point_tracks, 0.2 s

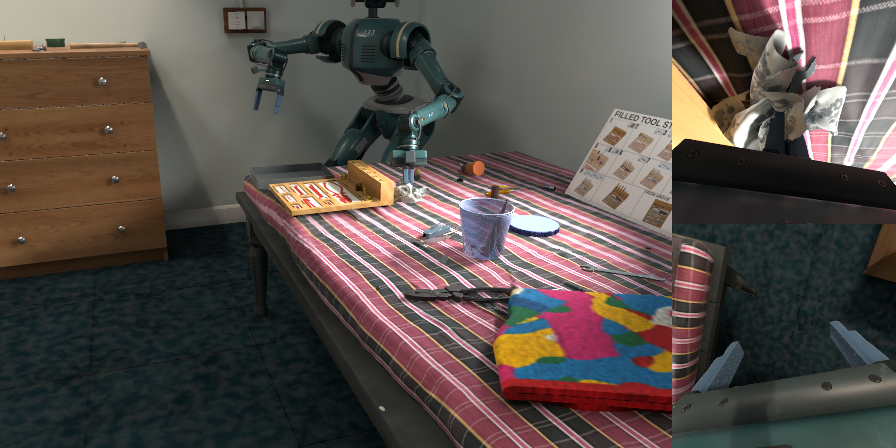R -277 -455 2402, -23 97 10, -73 -24 64, 110. L 229 -110 1916, 0 100 -4, 100 0 2, 2. Base. Camera 575, 0 -94 -34
0: (271.6, 77.9, 2.391)
1: (275.8, 109.9, 2.361)
2: (254.3, 106.1, 2.444)
10: (407.3, 150.4, 1.921)
11: (411.0, 188.2, 1.916)
12: (404.0, 188.2, 1.915)
base: (0.000, 0.000, 0.000)

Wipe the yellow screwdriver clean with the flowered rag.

0: (271.6, 77.9, 2.391)
1: (275.8, 109.9, 2.360)
2: (254.3, 106.1, 2.444)
10: (406.2, 148.9, 1.951)
11: (409.6, 186.2, 1.947)
12: (403.4, 186.2, 1.947)
